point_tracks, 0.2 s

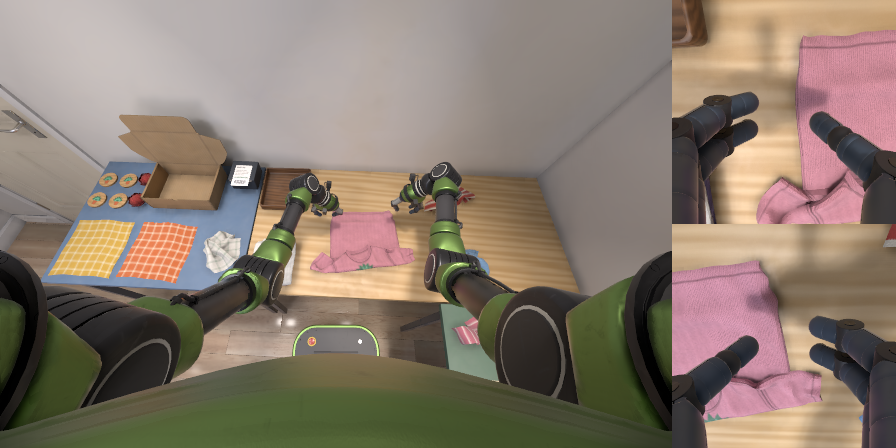R 271 -61 1003, -1 38 92, 100 1 1, 38, tips 0 -28 145, 12 27 147, -12 27 147. L -36 -45 1022, -2 27 96, 98 19 -3, 38, tips 0 28 145, 12 -27 147, -12 -27 147. Base. Head 0 63. Camera 1003, 0 -45 -89
0: (412.4, 192.7, 0.892)
1: (396.3, 207.6, 1.002)
2: (410.8, 207.7, 1.003)
3: (0.000, -0.028, 0.145)
4: (0.012, 0.027, 0.147)
5: (-0.012, 0.027, 0.147)
10: (325.7, 201.3, 0.907)
11: (333.2, 213.2, 1.021)
12: (319.1, 210.5, 1.023)
13: (0.000, 0.028, 0.145)
14: (0.012, -0.027, 0.147)
15: (-0.012, -0.027, 0.147)
base: (0.000, 0.000, 0.000)
head: (0.001, 1.099)

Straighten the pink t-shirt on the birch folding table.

0: (406.2, 182.5, 0.891)
1: (391.1, 199.8, 1.000)
2: (405.6, 199.9, 1.000)
4: (0.012, 0.027, 0.146)
5: (-0.012, 0.027, 0.146)
10: (330.1, 185.8, 0.897)
11: (337.6, 202.2, 1.007)
12: (323.0, 201.2, 1.008)
